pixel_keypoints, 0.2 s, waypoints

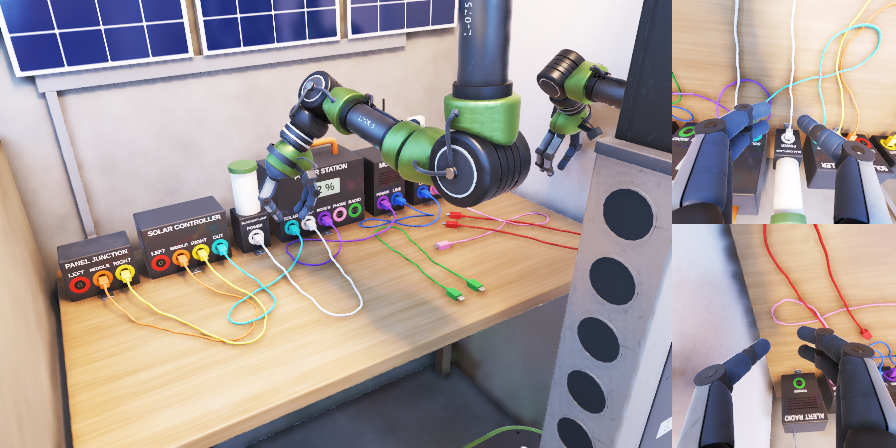R 507 -135 1199, -5 82 57, -88 23 -41, 30, tips 0 -24 145, 12 23 147, -12 23 146. L -92 -24 1019, -5 82 57, -88 24 -42, 30, tips 0 24 145, 12 -23 147, -12 -24 147. Base. Camera 584, -4 -89 -45

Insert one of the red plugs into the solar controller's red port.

R728339494720408494707414496t500500500i500500500m500500500 L447404496434491496460480498t500501500i500500500m500500500 B500502500
